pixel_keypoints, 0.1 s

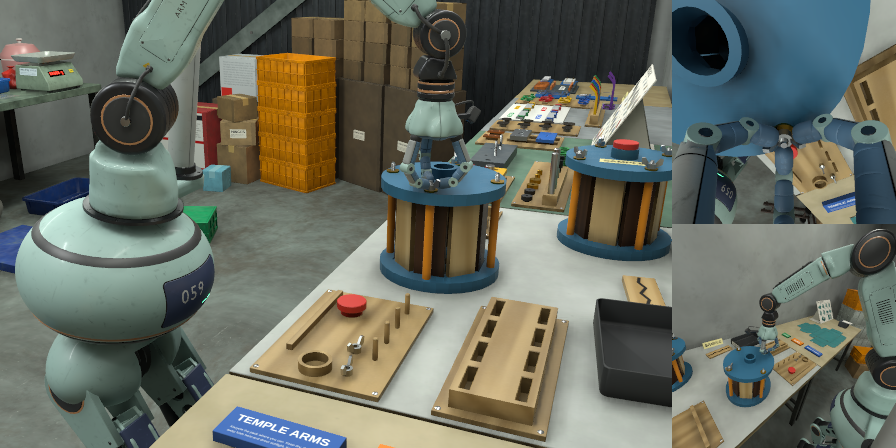R 160 -62 1159, -1 95 33, 10 33 -94, 15, tips 0 -14 131, 17 8 131, -12 7 132. Base. Camera 516, 0 -94 -33

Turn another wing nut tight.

R597340500596442497590448503t500499500i498503499m503498498 B500500500
